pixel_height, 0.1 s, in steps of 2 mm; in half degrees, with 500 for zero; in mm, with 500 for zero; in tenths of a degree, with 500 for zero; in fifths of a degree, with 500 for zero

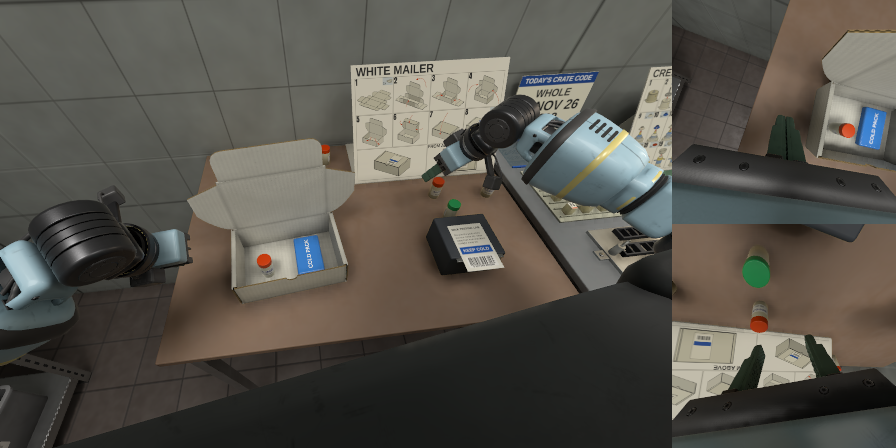R 245 453 518, -25 88 40, -83 2 -56, 56. L -287 437 259, -9 90 43, 97 -2 24, 0. Base. Head -15 52. Camera 1369, 0 79 62, 100 0 0

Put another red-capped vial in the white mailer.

R441168449502510503500 L175259466500500500505
